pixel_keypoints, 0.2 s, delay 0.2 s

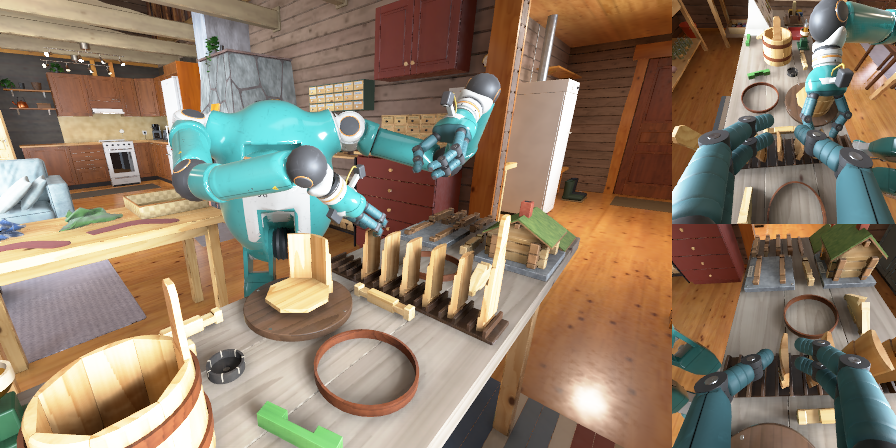R 77 4 700, 55 44 71, 71 21 -67, 23, tips 0 -20 145, 12 20 147, -12 19 146. L 183 -114 617, -59 76 -26, -62 -23 75, 22, tips 0 20 145, 12 -19 147, -12 -19 147. Base. Camera 364, -1 -95 -31

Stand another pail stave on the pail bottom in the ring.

R509474521531510513541514524t500506500i500492500m500493501 L619353500580412504599415496t500500501i500500500m500500500 B500500500
